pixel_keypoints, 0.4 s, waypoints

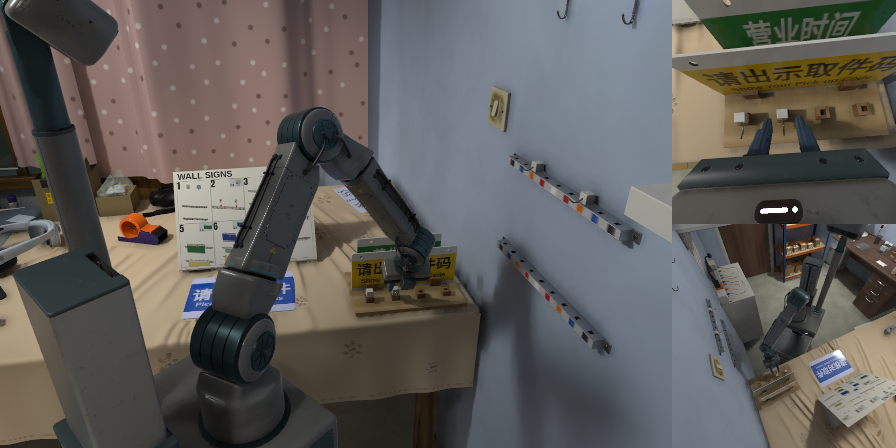R 162 160 1256, -6 50 86, 99 -7 11, 33. Base. Camera 763, -3 -90 -43

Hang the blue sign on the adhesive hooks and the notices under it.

R568567518550596518567595517 B500500500
